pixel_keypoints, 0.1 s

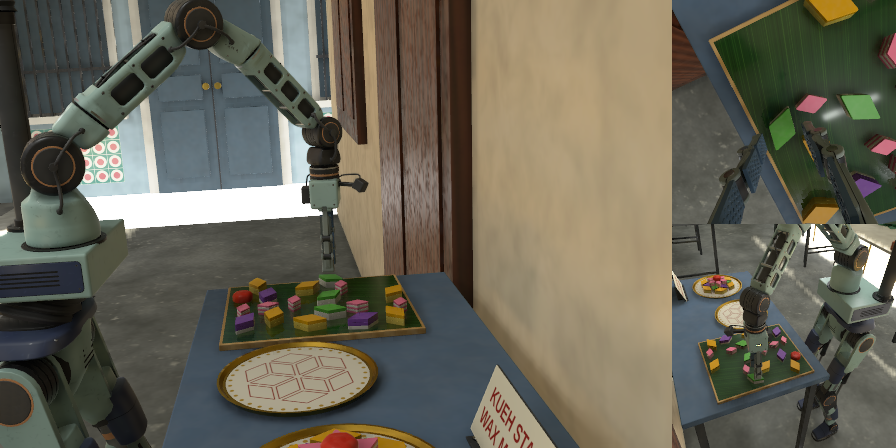R -16 77 1591, 5 97 22, -6 23 -97, 50. Base. Camera 524, -5 -97 -24

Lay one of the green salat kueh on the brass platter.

R490483504494555504492567504 B500500500
